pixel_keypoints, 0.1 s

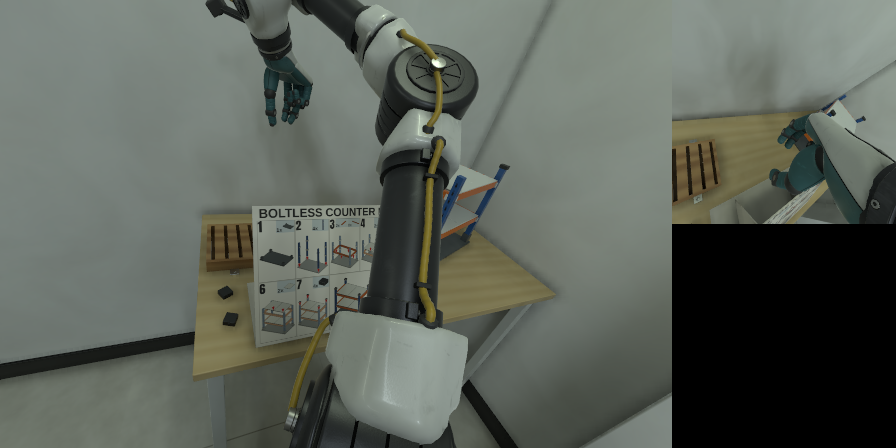R -120 -231 587, -19 82 54, 42 -43 80, 40, tips 15 19 124, 24 75 126, 7 74 125, -9 40 66, -21 39 59. Base. Head -76 29. Camera 556, 20 -83 -52

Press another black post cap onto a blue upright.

R450247508436345502453339511t500500500i500500499m500500500r500500500l500500500 B488528533
